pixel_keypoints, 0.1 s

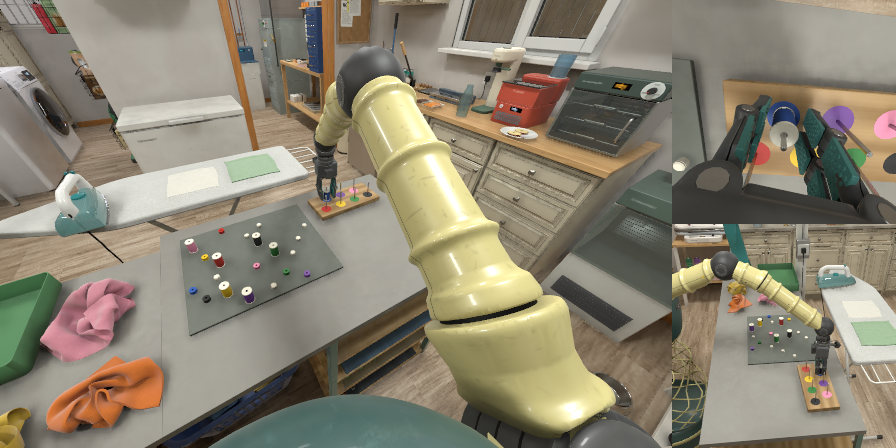R -40 -133 1030, 0 76 65, 95 -21 25, 41. Base. Camera 626, 0 -76 -65

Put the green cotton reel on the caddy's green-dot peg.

R489405481 B500500500
